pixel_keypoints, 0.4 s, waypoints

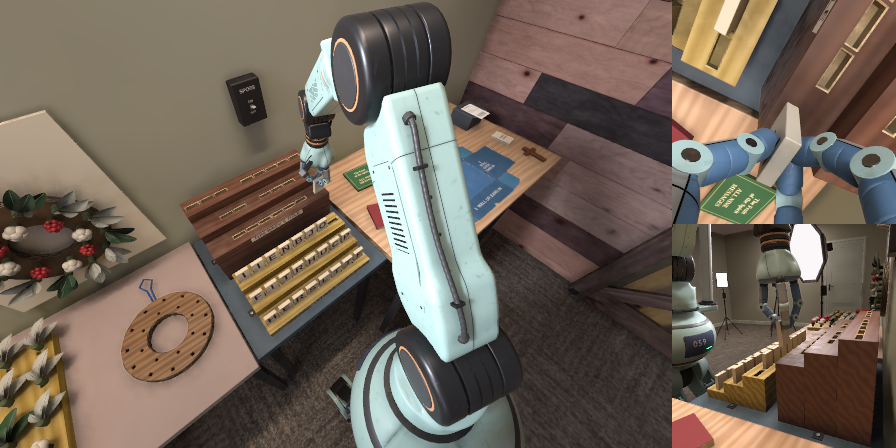R -56 -136 809, -5 54 84, -63 -67 40, 6, tips 0 -13 146, 6 8 143, -6 8 144. Base. Camera 790, 0 -59 -80

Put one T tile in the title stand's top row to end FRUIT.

R466348502469401506462389509t500529481i478479478m524479477 B500500500
